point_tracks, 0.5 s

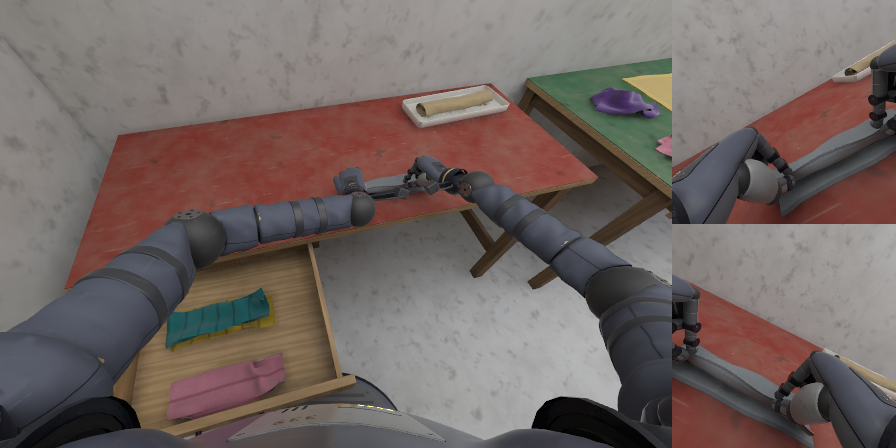R 213 -126 801, -34 28 90, -22 -95 21, 0, tips 16 38 126, 18 53 126, 6 45 63, -10 43 56, -22 42 51. L 60 -96 780, 11 19 97, 22 95 -21, 0, tips 15 -39 125, 16 -52 126, 6 -45 63, -10 -43 56, -22 -42 51. Base. Head 0 54. Camera 1425, 0 -58 -81
0: (434.2, 160.8, 0.694)
1: (408.0, 183.7, 0.799)
2: (406.1, 177.5, 0.803)
3: (0.016, 0.038, 0.126)
4: (0.018, 0.053, 0.126)
5: (0.006, 0.045, 0.063)
6: (-0.010, 0.043, 0.056)
7: (-0.022, 0.042, 0.051)
10: (354.1, 174.3, 0.663)
11: (356.7, 192.9, 0.777)
12: (355.1, 186.4, 0.782)
13: (0.015, -0.039, 0.125)
14: (0.016, -0.052, 0.126)
15: (0.006, -0.045, 0.063)
16: (-0.010, -0.043, 0.056)
17: (-0.022, -0.042, 0.051)
base: (0.000, 0.000, 0.000)
head: (0.001, 0.948)

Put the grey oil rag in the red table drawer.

0: (433.5, 149.3, 0.685)
1: (407.5, 175.0, 0.790)
2: (405.6, 168.9, 0.794)
3: (0.016, 0.054, 0.120)
4: (0.019, 0.039, 0.121)
7: (-0.021, 0.041, 0.051)
10: (352.9, 162.4, 0.654)
11: (355.6, 184.2, 0.768)
12: (353.9, 177.8, 0.773)
13: (0.016, -0.051, 0.120)
14: (0.019, -0.038, 0.121)
15: (0.006, -0.044, 0.063)
16: (-0.010, -0.042, 0.056)
17: (-0.021, -0.041, 0.051)
head: (-0.001, 0.948)
